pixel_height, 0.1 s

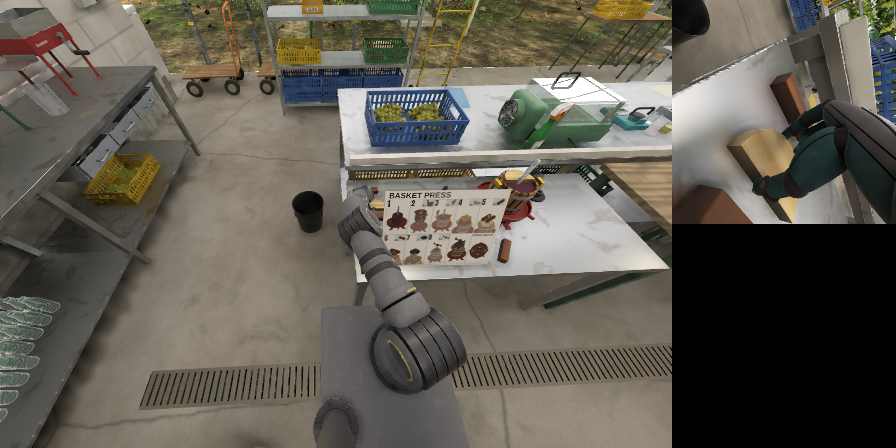R 153 787 667, 39 92 2, -5 0 100, 34, tips 13 8 105, 13 71 106, 5 37 61. Base. Camera 807, 0 82 58, 100 0 0

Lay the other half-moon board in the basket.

R368202022500500500484t501520497i501480497m500500497 B500500500
